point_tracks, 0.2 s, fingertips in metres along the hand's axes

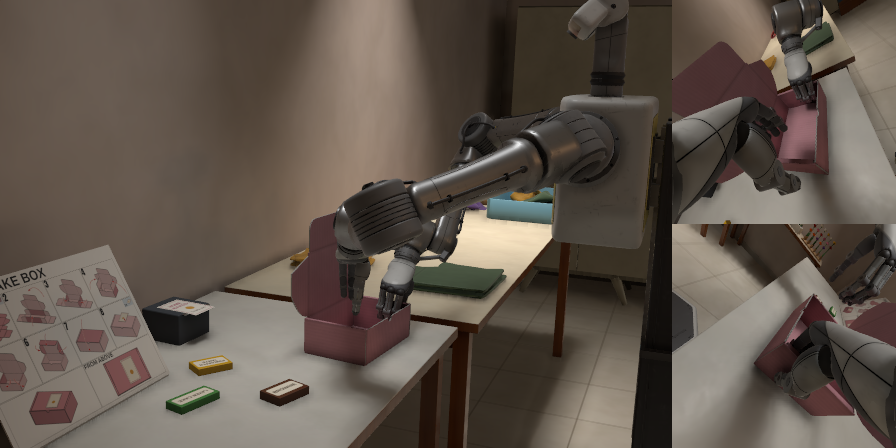R 144 236 1988, -15 96 24, -40 17 -90, 3, tips 18 44 132, 22 64 135, 6 63 135, -11 62 131. L 46 167 1758, -2 97 26, 3 26 -97, 75, tips 11 -5 134, 25 -96 135, 7 -97 135, -11 -97 131. Base. Camera 1429, 2 -98 -19
0: (401.8, 272.9, 1.959)
1: (395.0, 317.6, 1.998)
2: (391.9, 320.2, 1.977)
3 thumb: (0.018, 0.044, 0.132)
4 index: (0.022, 0.064, 0.135)
5 middle: (0.006, 0.063, 0.135)
6 ring: (-0.011, 0.062, 0.131)
10: (357.9, 246.9, 1.727)
11: (357.4, 307.5, 1.712)
12: (355.2, 292.4, 1.804)
13 thumb: (0.011, -0.005, 0.134)
14 index: (0.025, -0.096, 0.135)
15 middle: (0.007, -0.097, 0.135)
16 ring: (-0.011, -0.097, 0.131)
base: (0.000, 0.000, 0.000)

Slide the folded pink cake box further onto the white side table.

0: (401.7, 273.4, 1.960)
1: (394.7, 318.2, 1.999)
2: (392.0, 320.4, 1.981)
3 thumb: (0.018, 0.075, 0.115)
4 index: (0.021, 0.043, 0.125)
5 middle: (0.006, 0.053, 0.129)
6 ring: (-0.012, 0.058, 0.129)
10: (357.8, 247.0, 1.728)
11: (357.3, 307.7, 1.713)
12: (355.1, 292.5, 1.805)
base: (0.038, -0.030, -0.001)
